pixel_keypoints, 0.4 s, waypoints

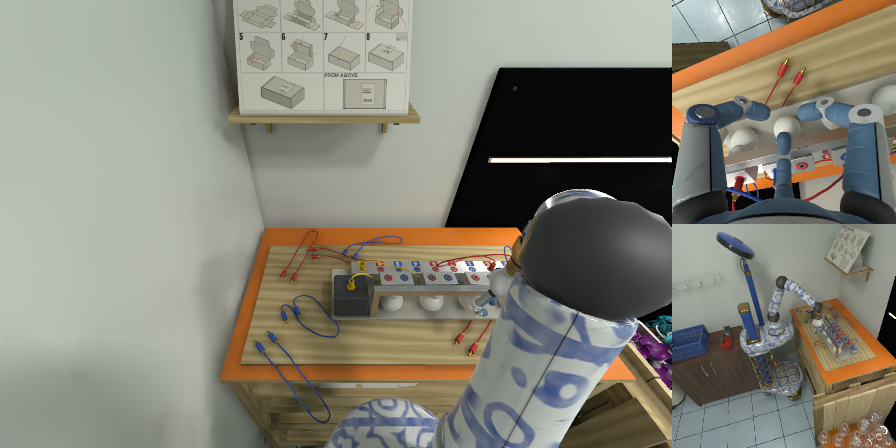R 378 215 650, -2 77 64, -66 -49 57, 34, tips 0 -25 133, 22 13 133, -22 12 132. Base. Head 0 40. Camera 1606, 0 -76 -64

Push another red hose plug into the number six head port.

R658625588651677576628653576t500500500i501500500m500500500 B500500500
